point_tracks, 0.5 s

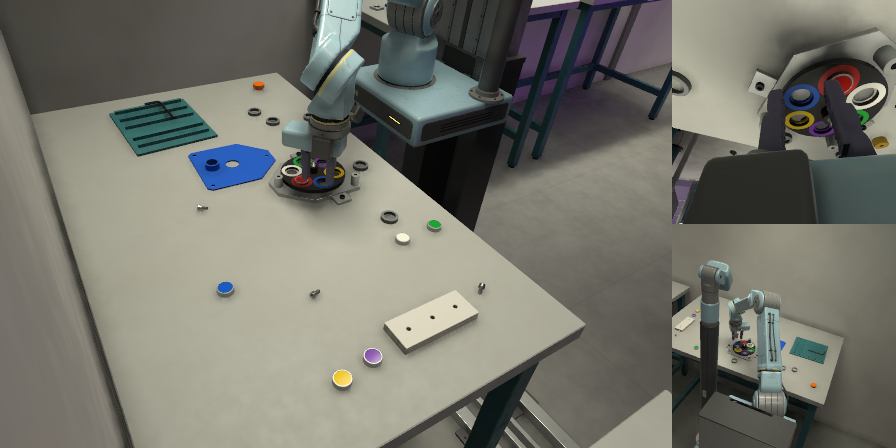R -17 -85 892, -6 78 62, -95 -23 20, 33. Base. Camera 543, 6 -78 -62
0: (329.0, 113.0, 0.817)
1: (339.8, 178.3, 0.886)
2: (311.6, 172.0, 0.897)
base: (0.000, 0.000, 0.000)

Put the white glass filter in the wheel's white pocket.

0: (394.2, 138.1, 0.764)
1: (399.4, 199.8, 0.846)
2: (370.1, 204.0, 0.832)
